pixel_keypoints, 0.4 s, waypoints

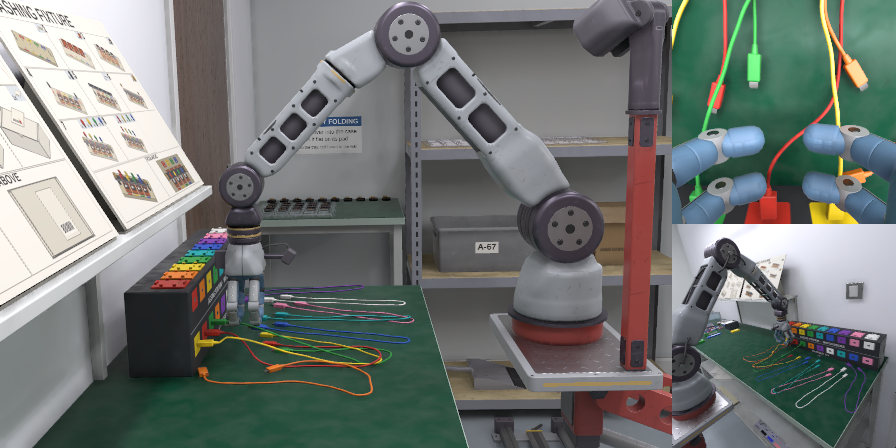R -159 179 1405, 2 99 17, 0 17 -99, 24, tips 18 -20 130, 18 20 131, -18 20 131, -18 -20 131. Base. Camera 476, -2 -99 -17

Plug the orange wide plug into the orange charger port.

R430572407433671412433686405t500500500i500501500m500500500r500500501 B500500500
